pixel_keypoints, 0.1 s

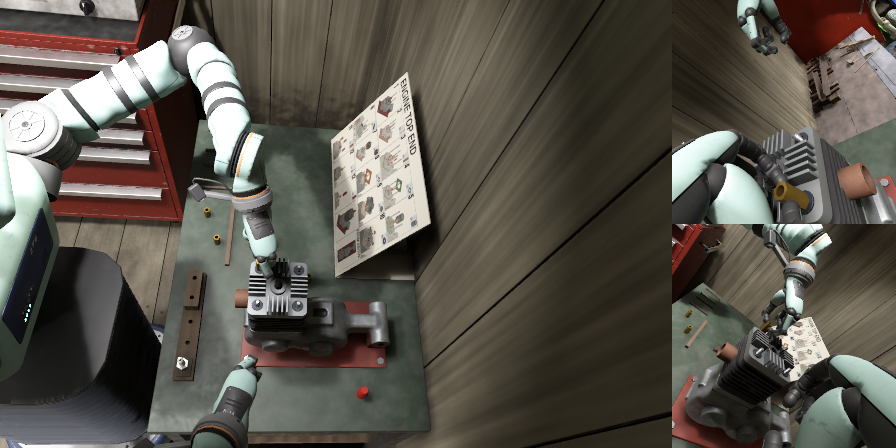R -133 239 678, -6 33 94, 37 -87 33, 14, tips 14 20 91, 14 58 92, 6 36 62. L -130 69 824, -11 54 83, -48 -76 43, 7, tips 14 -26 90, 15 -53 92, 6 -38 53. Base. Camera 1797, 13 -51 -85

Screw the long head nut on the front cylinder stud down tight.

R395747500402763501412732499t500500500i500500500m500500500 L421502498417551497432564502t500504500i499495499m500501505 B500500500
